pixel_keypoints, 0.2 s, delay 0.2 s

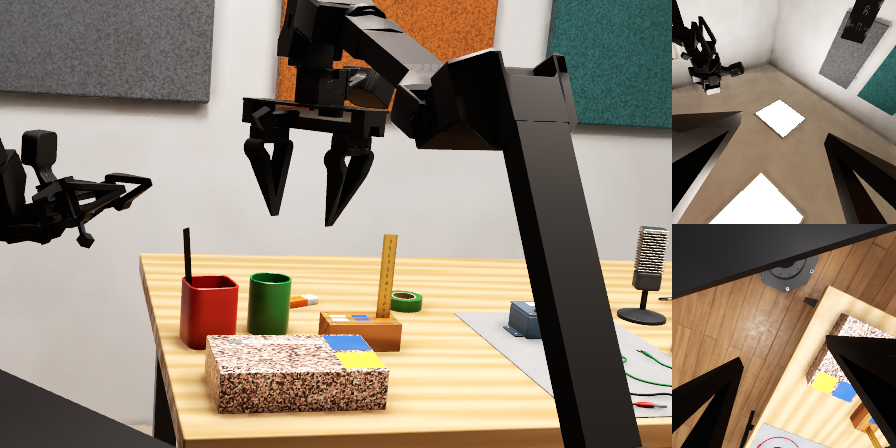R -31 -15 960, -8 98 15, -80 -15 58, 66. L -275 -52 1317, 89 -26 -37, 33 -16 93, 66. Camera 451, 8 -98 -21

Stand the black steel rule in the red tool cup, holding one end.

done
